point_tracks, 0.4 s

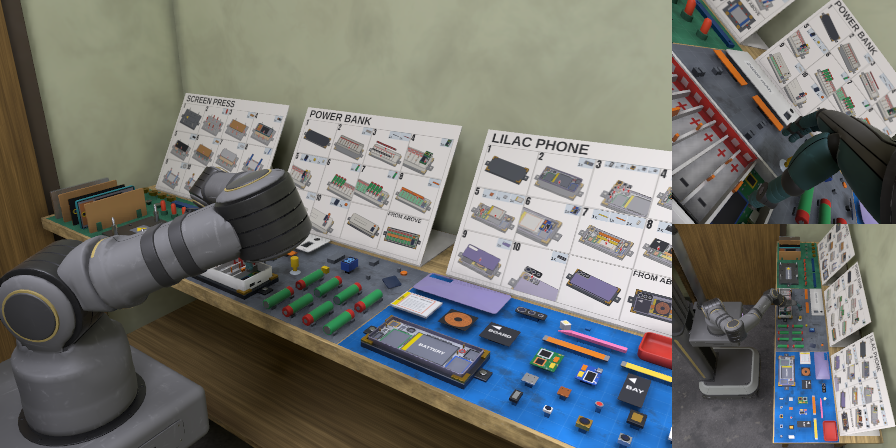R -142 59 1063, 8 88 48, 49 -45 74, 76, tips 13 -5 104, 18 84 105, 4 84 105. Base. Camera 494, -2 -93 -37
0: (252.7, 198.2, 1.006)
1: (247.2, 265.9, 1.027)
2: (276.3, 241.5, 1.099)
3: (0.013, -0.005, 0.104)
4: (0.018, 0.084, 0.105)
5: (0.004, 0.084, 0.105)
base: (0.000, 0.000, 0.000)

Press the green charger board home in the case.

0: (253.6, 212.2, 1.015)
1: (248.1, 278.9, 1.037)
2: (276.9, 253.9, 1.108)
4: (0.018, 0.083, 0.105)
base: (0.000, 0.000, -0.001)
